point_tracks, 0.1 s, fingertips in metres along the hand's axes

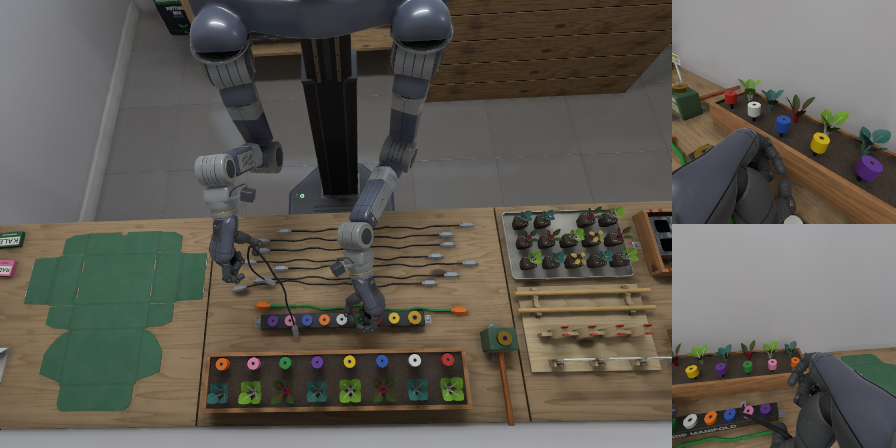R -196 100 953, 49 59 65, -46 80 -38, 31, tips 13 16 107, 16 79 108, 6 44 74, -10 40 66, -21 39 60. L 48 258 1038, -39 79 48, -78 -56 29, 0, tips 17 -36 107, 19 -58 108, 7 -43 74, -10 -40 66, -21 -39 60. Base. Camera 1143, -5 -37 -93
0: (215.8, 236.8, 0.876)
1: (256.5, 256.8, 0.963)
2: (244.8, 275.2, 0.943)
3 thumb: (0.013, 0.016, 0.107)
4 index: (0.016, 0.079, 0.108)
5 middle: (0.006, 0.044, 0.074)
6 ring: (-0.010, 0.040, 0.066)
7 little: (-0.021, 0.039, 0.060)
10: (374.2, 291.5, 0.980)
11: (350.7, 322.7, 1.040)
12: (356.9, 327.6, 1.035)
13 thumb: (0.017, -0.036, 0.107)
14 index: (0.019, -0.058, 0.108)
15 middle: (0.007, -0.043, 0.074)
16 ring: (-0.010, -0.040, 0.066)
17 little: (-0.021, -0.039, 0.060)
base: (0.000, 0.000, 0.000)

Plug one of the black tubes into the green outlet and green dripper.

0: (216.0, 237.4, 0.875)
1: (256.8, 257.4, 0.962)
2: (245.0, 275.8, 0.943)
3 thumb: (0.017, 0.013, 0.105)
10: (374.4, 291.8, 0.980)
11: (350.8, 322.9, 1.041)
12: (357.1, 327.9, 1.035)
15 middle: (0.007, -0.044, 0.075)
17 little: (-0.021, -0.039, 0.059)
base: (0.001, 0.000, 0.001)
